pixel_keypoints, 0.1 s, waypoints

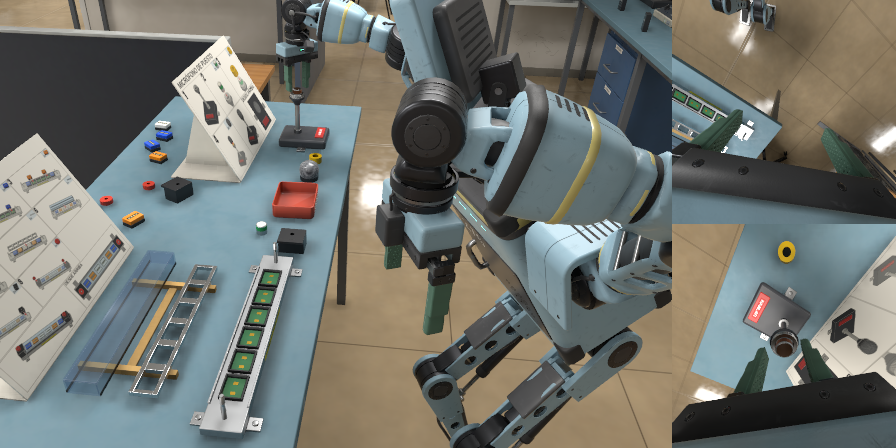R -110 -397 1648, -3 84 55, -78 32 -53, 46. L 88 75 674, -2 84 55, 28 53 -80, 110. Base. Camera 1604, 1 -84 -55

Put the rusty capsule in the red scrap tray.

R460232502470291502451299502 L584463500 B500500500
